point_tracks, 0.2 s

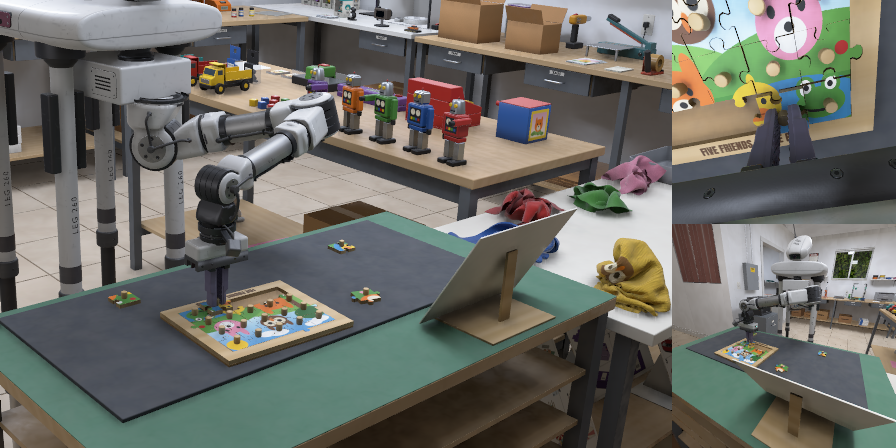R -225 140 1702, -5 94 33, -76 18 -62, 10. Base. Camera 750, 5 -94 -33
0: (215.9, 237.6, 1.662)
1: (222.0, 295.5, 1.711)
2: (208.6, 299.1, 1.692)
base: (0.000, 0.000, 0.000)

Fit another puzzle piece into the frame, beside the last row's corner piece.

0: (215.8, 239.1, 1.663)
1: (219.8, 297.5, 1.709)
2: (210.7, 300.0, 1.696)
